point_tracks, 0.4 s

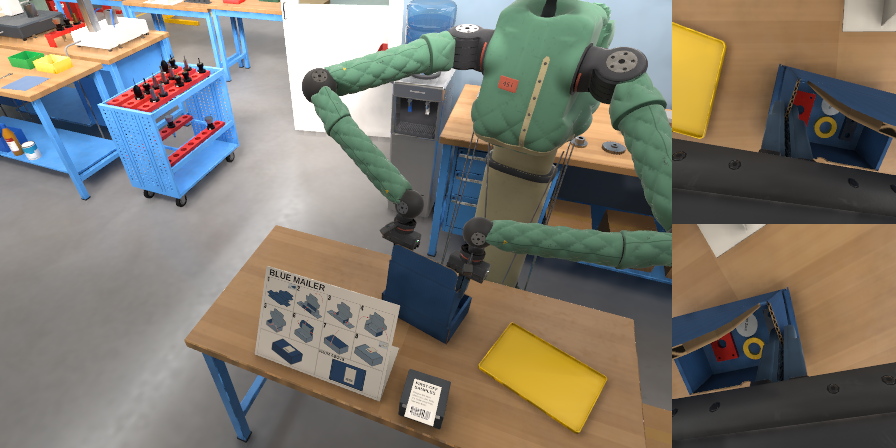R 195 122 1410, -13 87 47, -78 -38 49, 2. L 371 206 1301, -13 88 47, -80 -37 47, 2. Base. Camera 1212, -4 -76 -65
0: (402.4, 228.5, 1.354)
1: (397.8, 261.9, 1.405)
2: (391.9, 259.0, 1.416)
10: (469.4, 258.2, 1.245)
11: (455.1, 290.1, 1.307)
12: (462.0, 293.4, 1.296)
base: (0.000, 0.000, 0.000)

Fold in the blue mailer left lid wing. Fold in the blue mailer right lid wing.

0: (415.9, 227.7, 1.433)
1: (404.2, 261.8, 1.447)
2: (399.3, 259.1, 1.458)
10: (476.3, 254.0, 1.331)
11: (458.5, 288.2, 1.351)
12: (464.7, 291.0, 1.343)
